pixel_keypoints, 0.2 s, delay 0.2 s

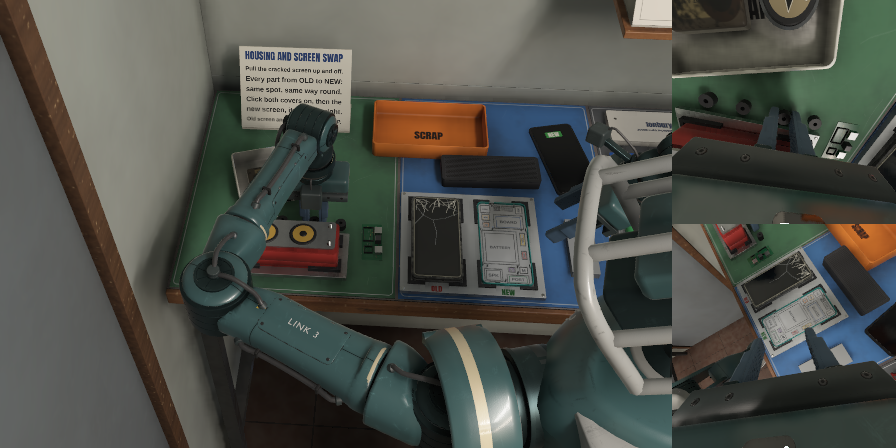R 327 -9 1134, -55 35 76, 36 -72 59, 57. L -36 -8 1289, 0 62 78, 100 5 -4, 16. Base. Camera 1010, 0 -63 -77

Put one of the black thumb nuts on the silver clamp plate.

L476403485485479486470478486
